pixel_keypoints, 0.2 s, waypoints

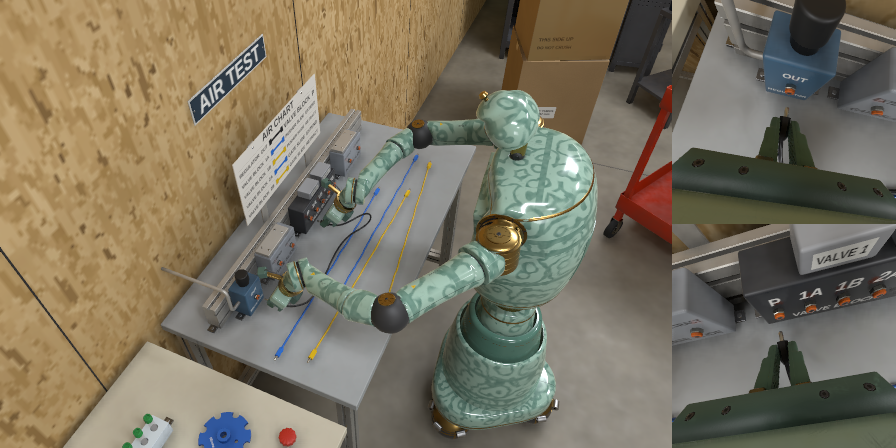R -35 -8 1808, -45 43 78, 42 -67 61, 13. L -181 223 1595, -43 44 79, 42 -68 61, 13. Base. Camera 1358, -6 -69 -72

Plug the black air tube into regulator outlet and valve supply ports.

R505470500487498502490492498 L452591500439609497435616502 B500500500
